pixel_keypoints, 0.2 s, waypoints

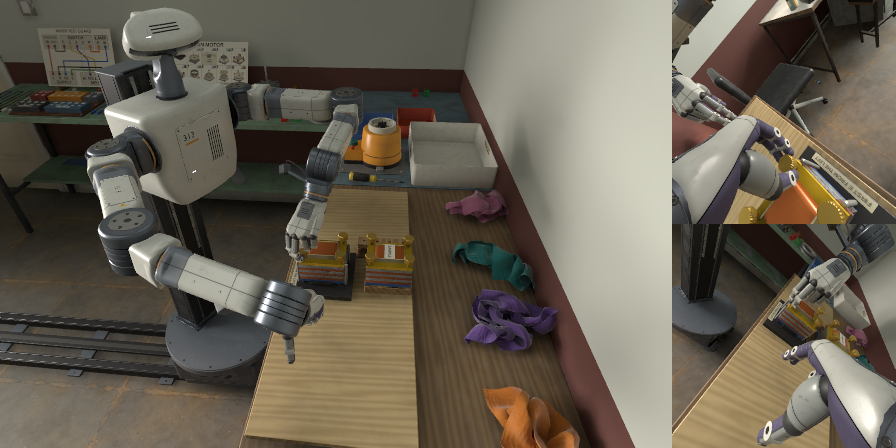R -78 214 813, 2 79 61, 11 -61 78, 96, tips 15 -10 123, 24 103 125, 6 105 125, -10 40 66, -21 39 60. L -85 68 1021, 3 79 61, 46 -56 69, 16, tips 17 -30 124, 24 -62 125, 5 -62 125, -10 -42 56, -22 -42 51. Base. Camera 807, -2 -79 -61

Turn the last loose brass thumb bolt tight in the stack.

R455598500454698500465626500t500500500i500502500m500500500r500500500l500500500 L462482499470539489461542509t501470488i497515495m500513494r501501501l500500500 B500500500
